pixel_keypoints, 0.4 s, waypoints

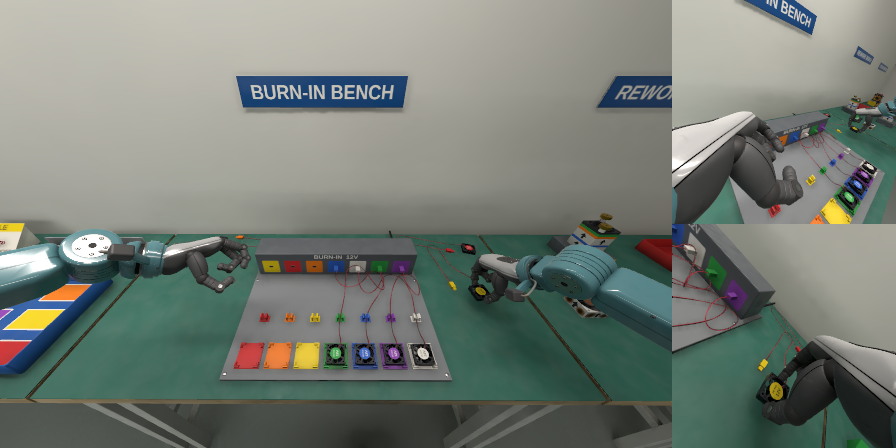R 366 162 568, 0 77 64, -12 -63 76, 24, tips 15 15 124, 15 65 126, 7 44 66. L -191 106 453, 76 63 15, -32 57 -76, 14, tips 17 -26 106, 17 -67 107, 6 -43 75. Base. Head 0 37. Camera 520, 0 -80 -60

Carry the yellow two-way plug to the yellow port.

R660485483642544509634531487t501512498i501489497m500501498 L355522501399588496412566506t500501500i500500500m500500500 B500500500
